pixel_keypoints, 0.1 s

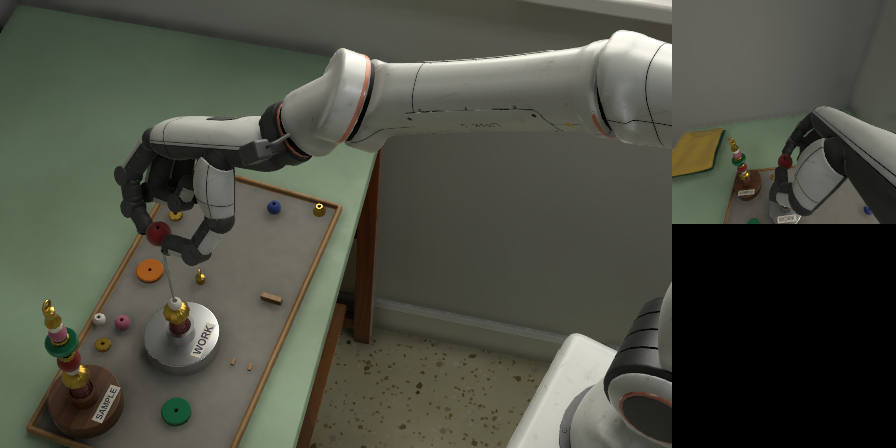R -197 19 1121, -41 81 41, -75 -56 35, 10, tips 25 43 155, 25 85 157, 9 64 92, -14 60 82, -31 58 74. Base. Camera 1144, 0 -59 -80

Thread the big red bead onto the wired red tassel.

R359393505326538506314522503t500504499i501496498m500500500r500500500l501500500 B500500500
